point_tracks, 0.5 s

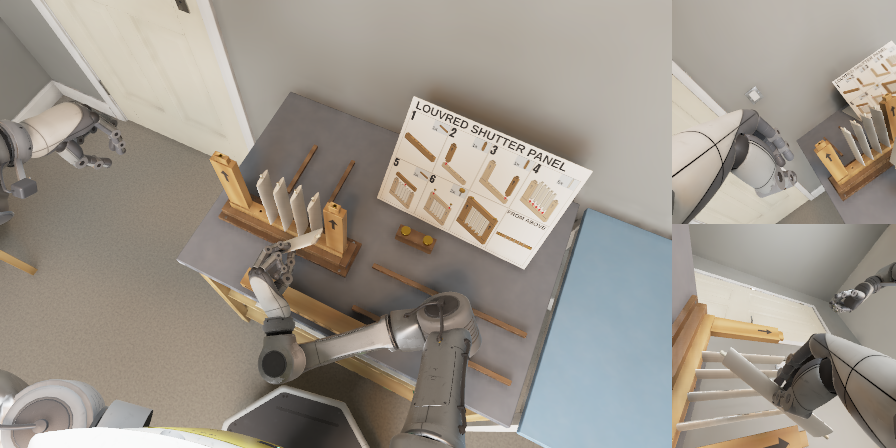R -109 58 975, 43 -75 50, -75 -61 -27, 2, tips 16 38 134, 25 57 135, 6 55 135, -11 47 60. L -391 -124 783, 17 26 95, -50 85 -14, 14, tips 16 -33 134, 25 -63 135, 7 -63 136, -11 -41 63. Base. Camera 1100, -2 -42 -91
0: (256.1, 296.0, 0.915)
1: (288.7, 252.9, 0.978)
2: (280.8, 246.8, 0.972)
3: (0.016, 0.038, 0.134)
4: (0.025, 0.057, 0.135)
5: (0.006, 0.055, 0.135)
6: (-0.011, 0.047, 0.060)
10: (57.3, 118.4, 0.669)
11: (104.1, 159.7, 0.780)
12: (115.2, 143.6, 0.785)
13: (0.016, -0.033, 0.134)
14: (0.025, -0.063, 0.135)
15: (0.007, -0.063, 0.136)
16: (-0.011, -0.041, 0.063)
base: (0.000, 0.000, 0.000)

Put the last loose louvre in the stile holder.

0: (213.3, 273.0, 0.949)
1: (241.2, 224.8, 0.991)
2: (232.7, 221.7, 0.992)
3: (0.014, 0.054, 0.129)
4: (0.023, 0.050, 0.132)
5: (0.006, 0.048, 0.131)
10: (57.9, 119.5, 0.671)
11: (104.2, 160.6, 0.783)
12: (115.5, 144.4, 0.787)
13: (0.015, -0.033, 0.135)
14: (0.024, -0.063, 0.135)
15: (0.007, -0.062, 0.136)
